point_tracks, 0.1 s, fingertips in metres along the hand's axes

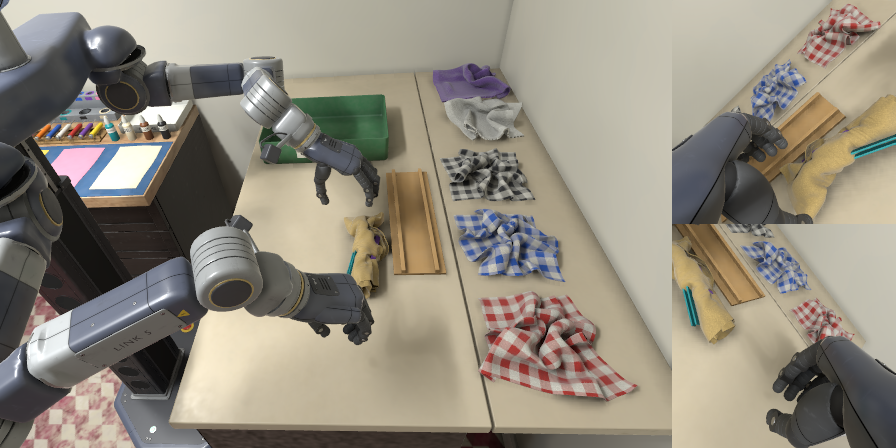R -1 149 613, 7 71 70, 92 -31 23, 17, tips 15 31 124, 21 63 125, 4 62 126, -13 63 122, -28 64 109. L 22 -49 813, 16 72 68, -97 -1 24, 73, tips 15 -3 124, 21 -90 125, 4 -90 125, -13 -91 122, -28 -93 108. Base. Camera 641, -7 -72 -70
0: (327.3, 272.7, 0.530)
1: (322.5, 328.6, 0.609)
2: (345.3, 319.4, 0.618)
3 thumb: (0.015, 0.031, 0.124)
4 index: (0.021, 0.063, 0.125)
5 middle: (0.004, 0.062, 0.126)
6 ring: (-0.013, 0.063, 0.122)
7 little: (-0.028, 0.064, 0.109)
10: (336.2, 146.4, 0.732)
11: (323.2, 198.1, 0.825)
12: (369.4, 197.9, 0.802)
13 thumb: (0.015, -0.003, 0.124)
14 index: (0.021, -0.090, 0.125)
15 middle: (0.004, -0.090, 0.125)
16 ring: (-0.013, -0.091, 0.122)
17 little: (-0.028, -0.093, 0.108)
base: (0.000, 0.000, 0.000)

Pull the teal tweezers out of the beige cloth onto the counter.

0: (327.3, 272.9, 0.530)
1: (322.5, 328.7, 0.609)
2: (345.5, 319.5, 0.618)
3 thumb: (0.015, 0.030, 0.124)
7 little: (-0.028, 0.065, 0.110)
10: (331.8, 138.8, 0.737)
11: (319.4, 190.7, 0.830)
12: (364.9, 191.1, 0.806)
13 thumb: (0.015, -0.002, 0.124)
14 index: (0.020, -0.090, 0.126)
